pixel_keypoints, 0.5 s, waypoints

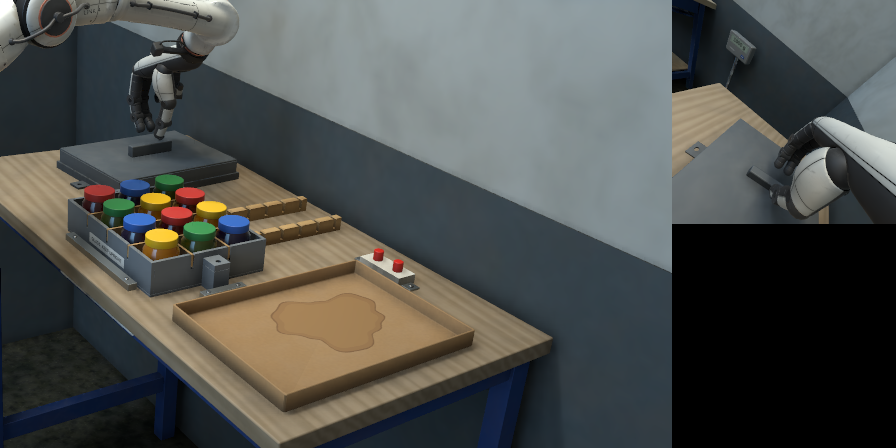R -377 -201 1939, -15 90 41, -70 -39 60, 26, tips 21 43 176, 33 90 178, 9 90 178, -14 57 94, -30 56 85. Base. Camera 690, 12 -92 -38

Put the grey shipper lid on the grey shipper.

R319295506322384505307372507t500499501i500500500m500500500r500500500l500500500 B500500500
